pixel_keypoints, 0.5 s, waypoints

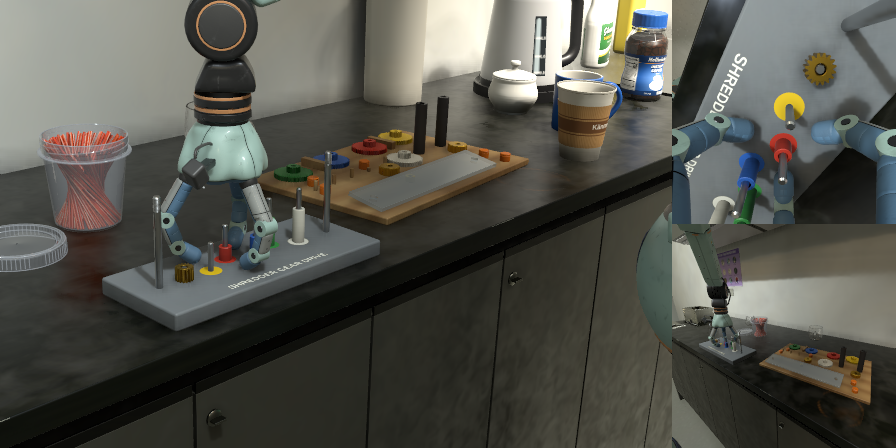R -121 32 1129, -2 95 32, -75 -23 63, 51, tips 0 -36 139, 28 17 139, -27 16 138. Base. Camera 447, 3 -94 -34

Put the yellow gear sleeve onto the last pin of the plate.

R387388501428568487352527515t500478506i523513509m475515509 B500500500
